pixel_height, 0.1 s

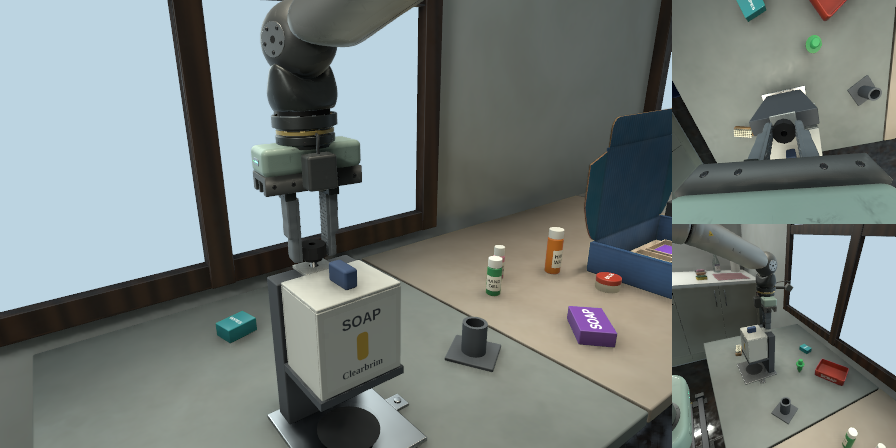R -35 191 495, 0 100 0, 91 0 42, 31. Camera 413, -1 31 95, 100 4 0

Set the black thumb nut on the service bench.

R312246223500492500469
